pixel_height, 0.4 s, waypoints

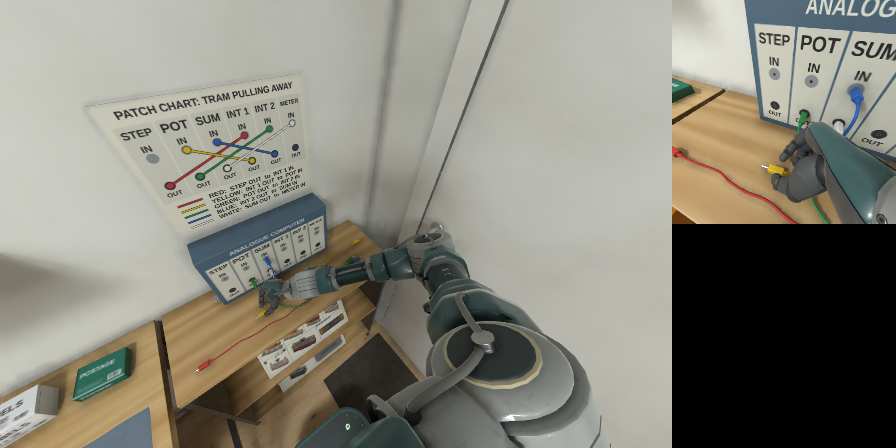R -227 703 312, -41 84 -36, -64 1 77, 9, tips 15 30 124, 15 64 126, 6 44 75, -10 40 66, -21 39 60. Base. Camera 735, 0 71 70, 100 0 0

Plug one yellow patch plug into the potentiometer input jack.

R264309015500500500501t500500501i500501499m500500499r500500499l500500500 B500500500
